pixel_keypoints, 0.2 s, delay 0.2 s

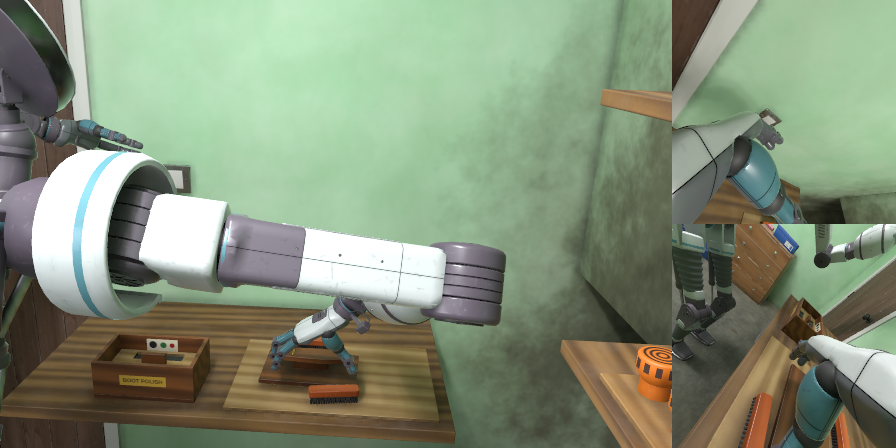R -52 339 1362, -1 90 44, -100 -5 8, 119, tips 22 -30 142, 30 147 142, 6 147 143. L -537 -209 1503, 97 23 5, 6 -5 -100, 119, tips 21 14 152, 30 -130 154, 6 -130 154. Camera 811, 3 -96 -29

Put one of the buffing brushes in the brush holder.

R498662501524725508465727489t500499499i500500501m500500500 L247362500285370500300386500
